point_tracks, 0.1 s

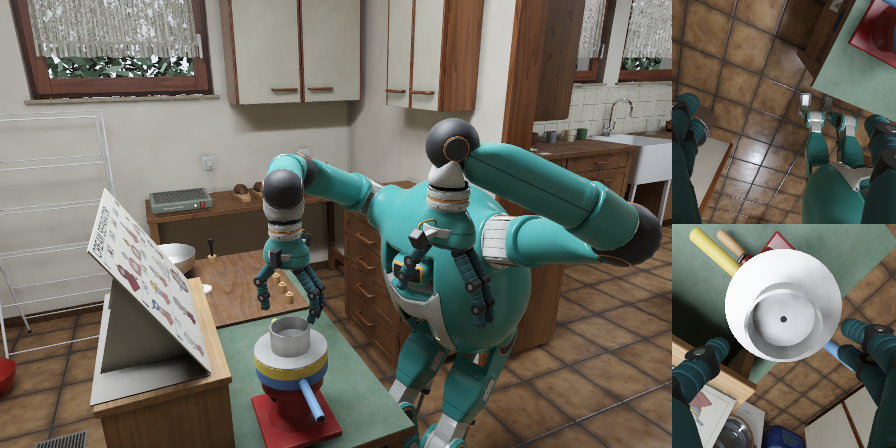R -90 161 854, 1 95 31, 92 11 -38, 88, tips 0 -53 146, 12 52 147, -12 52 147. L 161 113 687, 1 95 33, -68 -23 70, 126, tips 0 75 145, 12 -74 147, -12 -74 147. Base. Camera 685, -1 -95 -32
0: (285.2, 248.6, 0.817)
1: (264.0, 301.8, 0.875)
2: (313.7, 312.2, 0.834)
3: (0.000, -0.053, 0.146)
4: (0.012, 0.052, 0.147)
5: (-0.012, 0.052, 0.147)
10: (445.2, 223.0, 0.648)
11: (402.6, 281.1, 0.738)
12: (482.8, 314.4, 0.636)
13: (0.000, 0.075, 0.145)
14: (0.012, -0.074, 0.147)
15: (-0.012, -0.074, 0.147)
base: (0.000, 0.000, 0.000)

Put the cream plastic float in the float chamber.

0: (285.2, 248.6, 0.817)
1: (264.0, 301.8, 0.875)
2: (313.8, 312.3, 0.834)
4: (0.012, 0.053, 0.146)
10: (445.3, 223.1, 0.648)
11: (402.6, 281.2, 0.738)
12: (482.8, 314.5, 0.636)
base: (-0.002, -0.003, 0.010)
